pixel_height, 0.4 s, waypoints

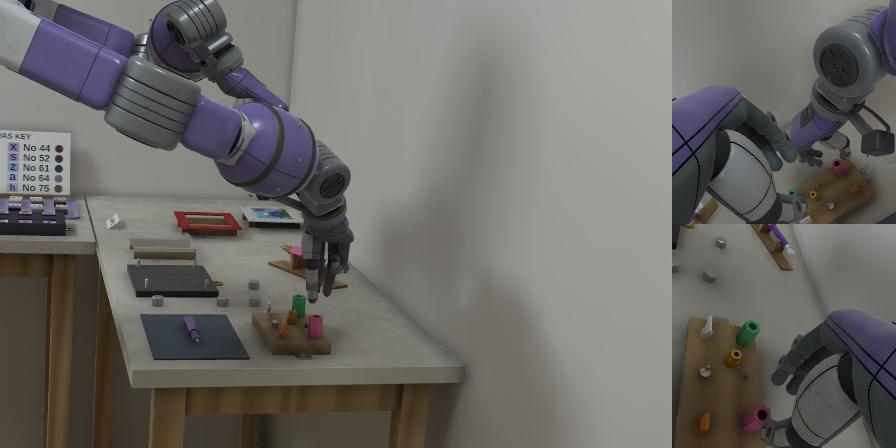R 7 433 1631, 0 100 0, 26 0 97, 32, tips 15 23 124, 24 70 126, 6 70 125, -10 40 66. L -96 247 1628, -2 100 0, -98 -2 -20, 30, tips 15 -24 124, 24 -69 125, 7 -70 125, -10 -41 66. Base. Camera 528, 2 20 98, 100 -8 0

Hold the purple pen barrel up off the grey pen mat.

R316289095500500500499t500500500i500500500m500500500r500500500 L226250140496496498501t500500500i500500499m500500500r500500500 B500500500
